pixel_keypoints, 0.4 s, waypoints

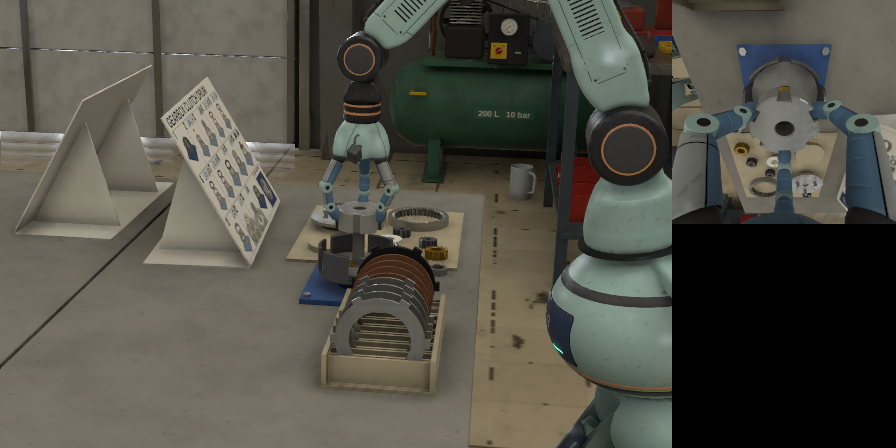R 39 -24 1829, -2 95 30, -78 -20 59, 63, tips 0 -39 147, 35 20 147, -34 20 146. Base. Camera 644, 1 -96 -29

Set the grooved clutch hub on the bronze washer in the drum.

R524408506539520509507508504t500510498i486492497m512493497
